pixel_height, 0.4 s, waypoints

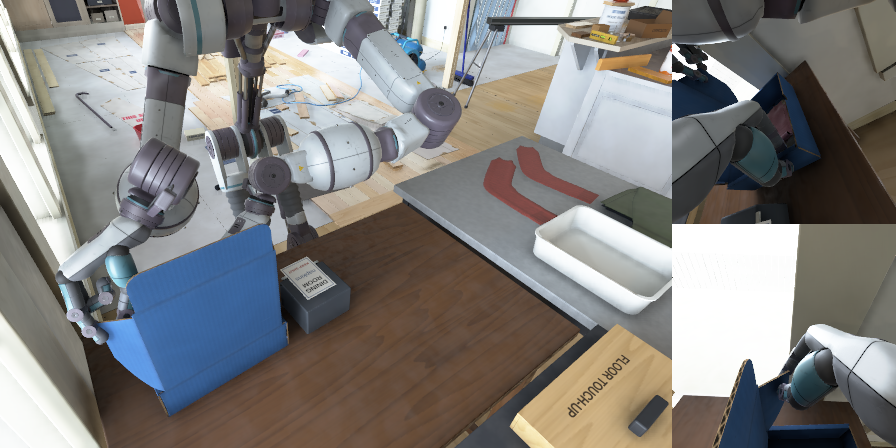R -328 506 382, 14 87 -48, -93 -5 -36, 0, tips 18 45 152, 25 69 154, 9 56 78. L -188 675 643, 18 97 -17, 69 0 73, 0, tips 22 -42 153, 25 -66 154, 9 -56 79. Base. Camera 736, 2 61 79, 100 -3 0

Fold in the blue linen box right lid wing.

R115321229497504497500t504506499i501494498m500500500 L245283056500500500500t504489497i502510497m500500500 B500500500
